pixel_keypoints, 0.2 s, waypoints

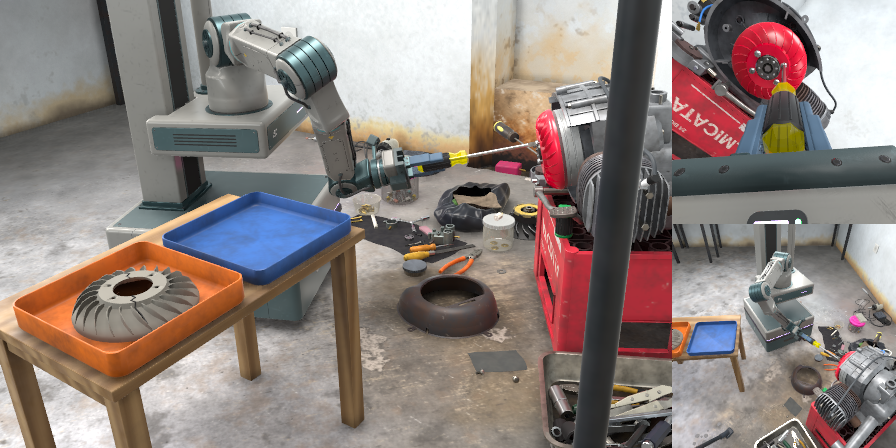R 233 -140 1616, 97 -16 -20, -25 -44 -86, 31. Base. Camera 952, -6 -91 -42

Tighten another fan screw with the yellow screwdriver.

R551421501604413498601400503 B500500500
